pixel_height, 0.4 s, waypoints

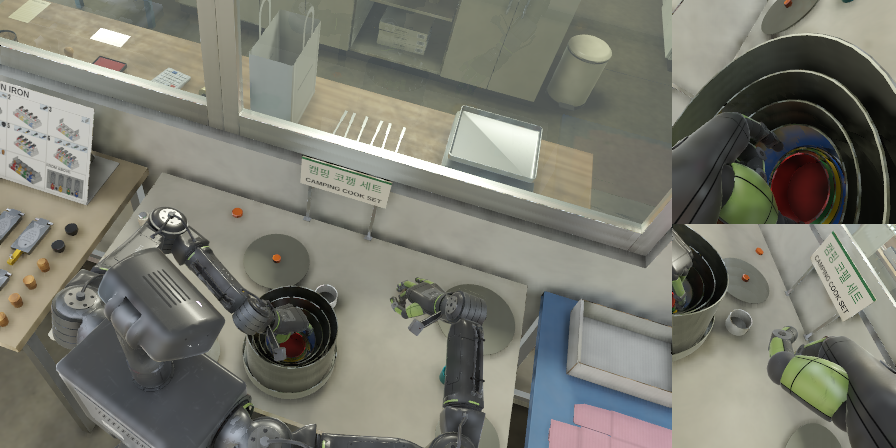R 294 1191 669, 1 100 0, -45 0 89, 3, tips 53 88 73, 21 83 125, 4 128 120, -13 80 122, -35 119 90. L 18 1360 682, 0 100 0, -85 0 -53, 56, tips 15 2 124, 15 -94 126, 6 -45 64, -10 -43 57, -22 -42 52. Base. Camera 1441, 7 78 62, 100 -9 0

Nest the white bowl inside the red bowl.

R412317250500500500501t500500500i500500500m500500500r499501500l500500500 L291339085500500500502t500502500i500497500m500501510r500501507l501502507 B500500500
